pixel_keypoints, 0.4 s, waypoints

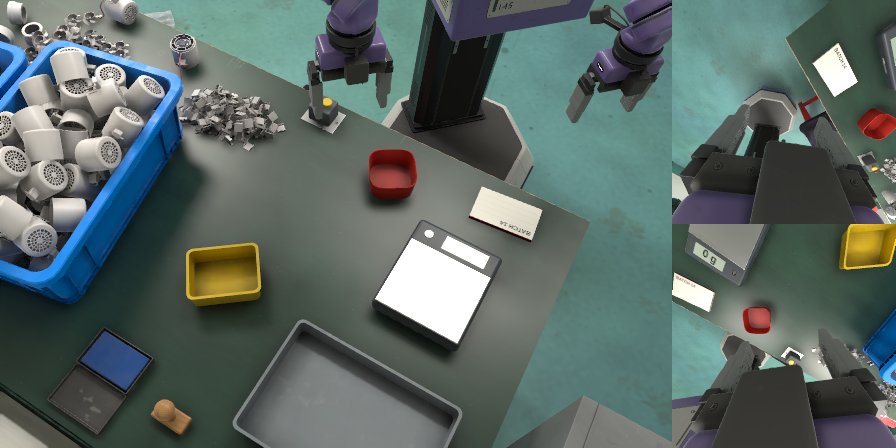R 21 -193 964, 1 57 82, -97 19 -13, 94. L 460 -203 1055, -2 50 87, -97 21 -14, 94. Camera 1030, 2 -50 -87

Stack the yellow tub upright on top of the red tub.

R454317526488407506432418510 L792249500
